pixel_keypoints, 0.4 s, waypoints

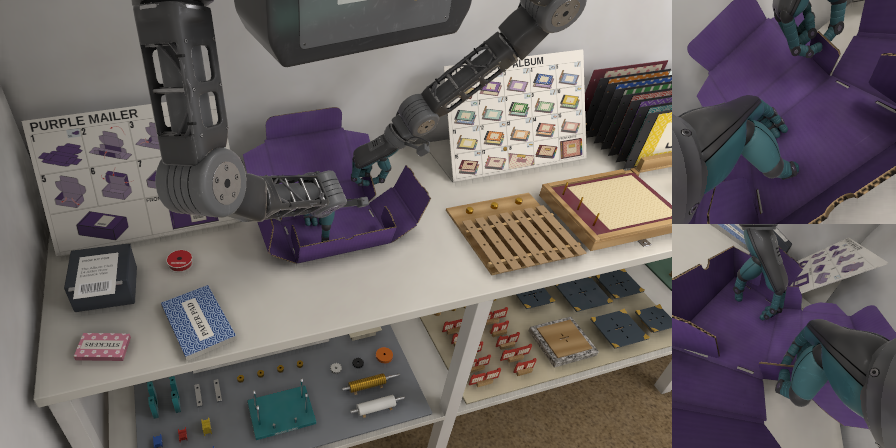R 78 -96 1397, -4 69 72, -99 6 -11, 0, tips 16 35 106, 20 49 107, 6 45 69, -10 40 60. L -34 14 1329, -2 75 67, 21 65 -73, 52, tips 15 -14 124, 22 -81 125, 4 -81 125, -13 -81 122. Base. Camera 908, 3 -75 -66

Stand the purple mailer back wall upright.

R534386500534443500526443500t503515492i503486490m500500496r500501498 L484454506488531503481498507t502498500i499501500m500488503r500500500 B500500500
